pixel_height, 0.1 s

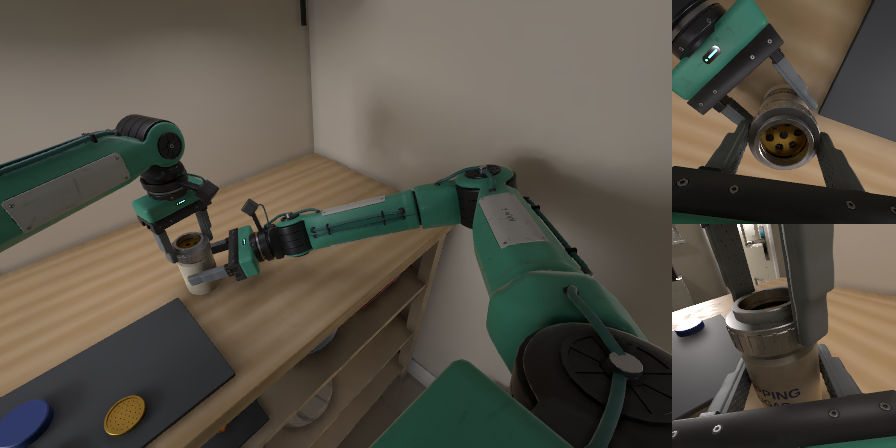R -281 452 451, -95 18 -25, -26 0 97, 65. L -281 395 452, 0 100 0, -57 0 -82, 67. Base. Camera 505, 0 61 79, 100 0 0

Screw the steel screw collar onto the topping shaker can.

R197266049500500499490 L189245107500556500490 B500500500
